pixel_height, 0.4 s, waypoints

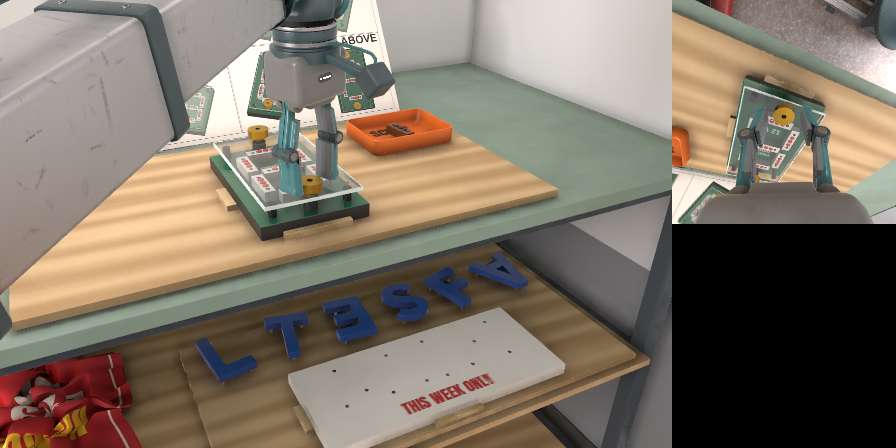R -32 275 611, 0 100 0, -66 0 -75, 43. Base. Camera 347, -1 48 88, 100 1 0

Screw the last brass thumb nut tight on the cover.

R291132131500460500540 B500500500
